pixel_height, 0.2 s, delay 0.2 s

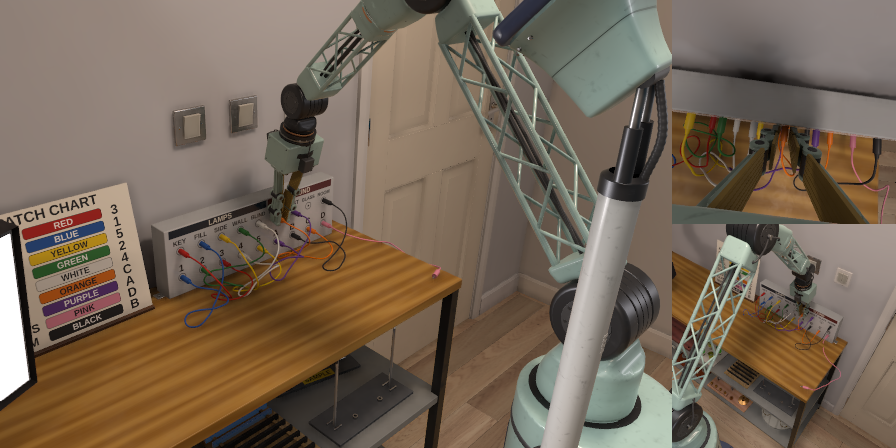R -122 713 1559, -18 97 18, 71 0 71, 19. Camera 849, 2 43 90, 100 -4 0

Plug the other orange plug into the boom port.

R285216136500500500499
